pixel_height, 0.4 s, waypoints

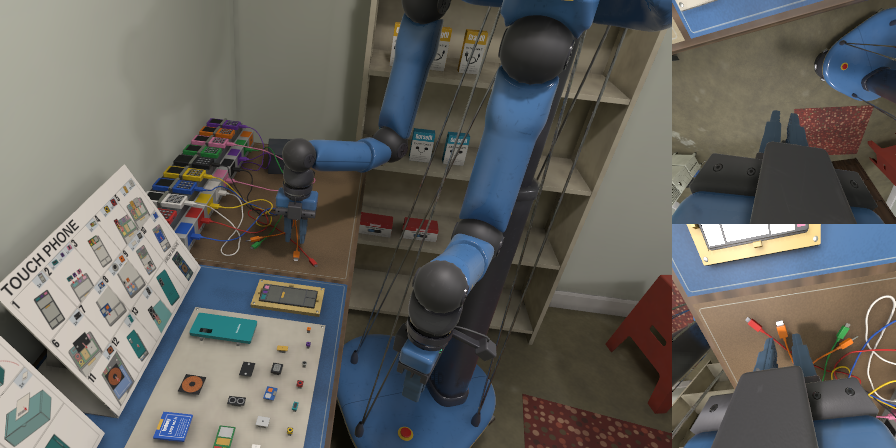R -43 723 1019, 0 100 0, -100 0 8, 25. L 186 679 543, 0 100 0, 49 0 87, 13. Base. Camera 792, 4 55 83, 100 -8 0

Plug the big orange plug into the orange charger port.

R296237064500498500500 L413387112 B500500500
